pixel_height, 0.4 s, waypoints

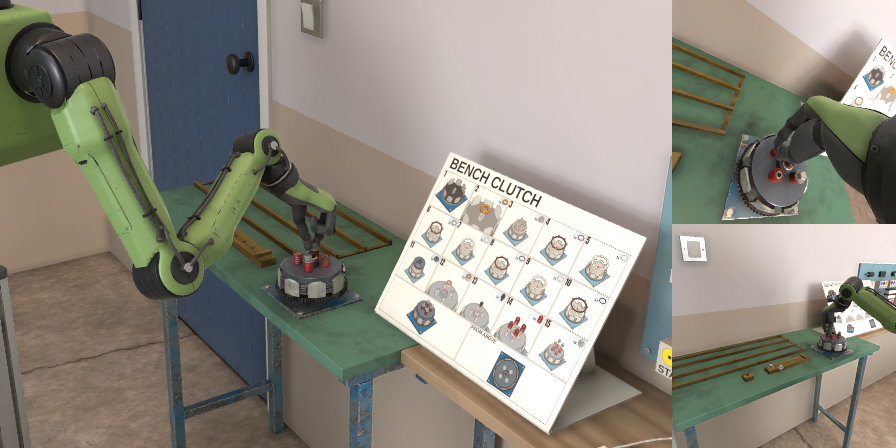R -36 745 1646, 0 100 1, 97 0 24, 0, tips 13 37 126, 23 53 126, 7 45 69, -10 41 62. Base. Camera 844, 0 40 92, 100 -1 0

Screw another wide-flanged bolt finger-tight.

R313241098500500500500t509516493i496487493m500500500 B500500500
